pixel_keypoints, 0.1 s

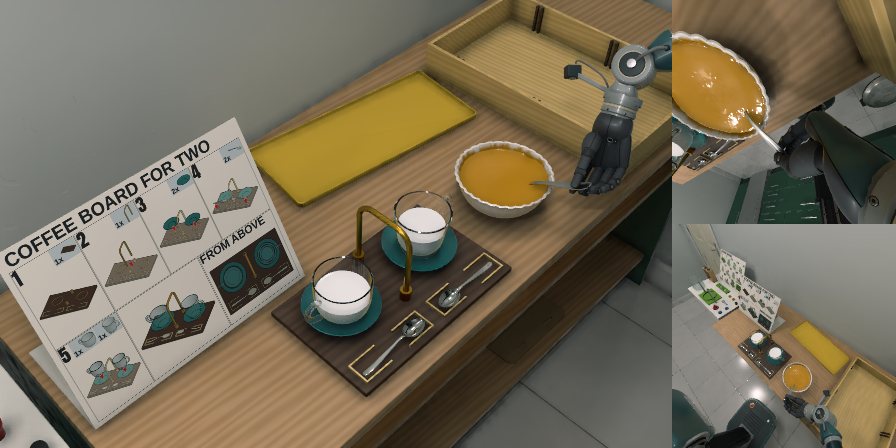R 417 -68 1425, -54 73 -41, 22 59 78, 0, tips 17 42 123, 20 55 125, 5 50 124, -12 45 120, -28 50 109. Base. Camera 1090, -1 -69 -72

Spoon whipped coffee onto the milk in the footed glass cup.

R769371502741432499739443499t500521491i499486494m500495497r500499500l500500500 B500500500
